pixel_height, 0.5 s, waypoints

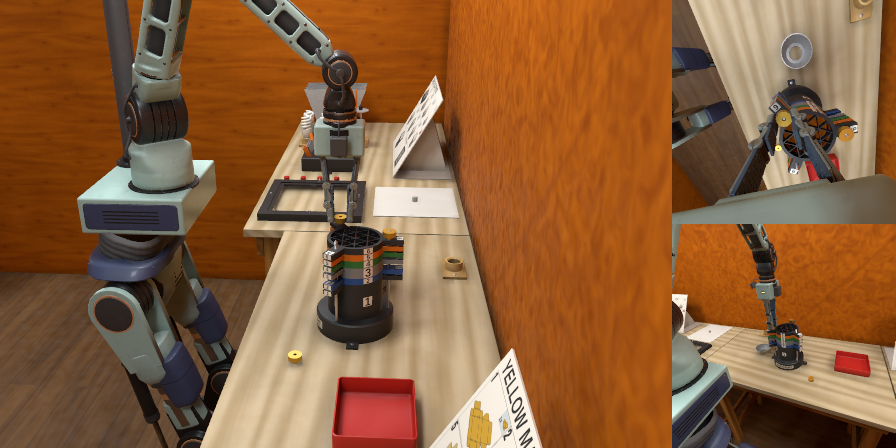R 5 493 1227, 0 100 0, 100 0 -6, 24. Base. Camera 718, 0 39 92, 100 1 0

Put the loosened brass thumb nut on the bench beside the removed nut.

R339208228500380500490 B500500500
